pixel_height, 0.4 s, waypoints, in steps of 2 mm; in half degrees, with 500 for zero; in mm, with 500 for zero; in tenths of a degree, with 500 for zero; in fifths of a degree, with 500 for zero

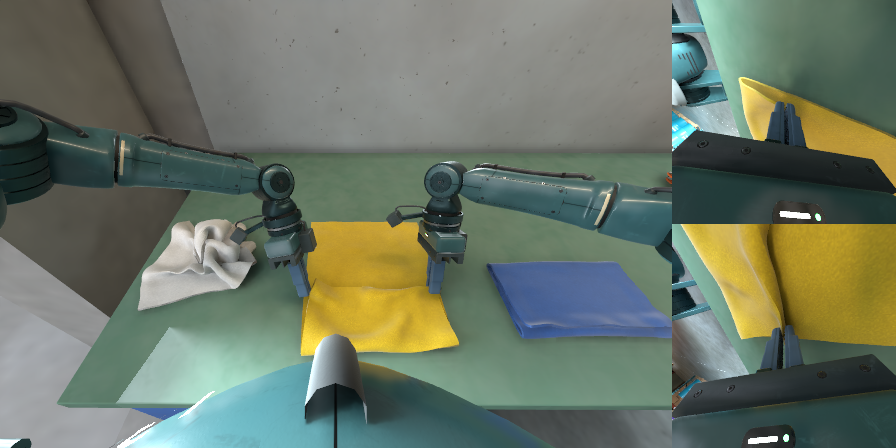R 193 454 281, 0 88 -47, 1 47 88, 5. L -62 446 269, 23 85 -47, 13 45 88, 2. Base. Head 0 45. Camera 1287, 0 71 71, 100 0 0

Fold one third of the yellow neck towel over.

R432285416500500500502 L303287419500500500498 E500500
